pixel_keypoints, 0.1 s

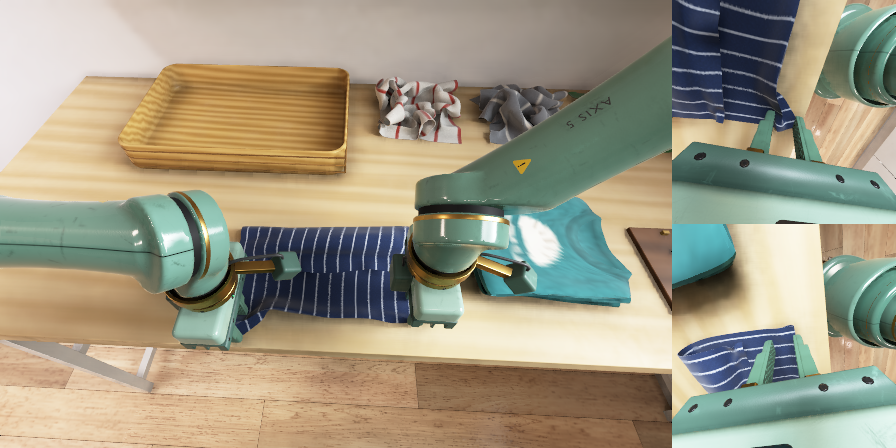R 110 114 457, 1 59 81, -5 81 -59, 27. L -136 133 446, 0 58 82, -4 82 -58, 27. Base. Head 3 54. Camera 1237, 0 -58 -81

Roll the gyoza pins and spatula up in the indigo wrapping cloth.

R598559503576597503579645503 L373588501397670501404620501 B500500500
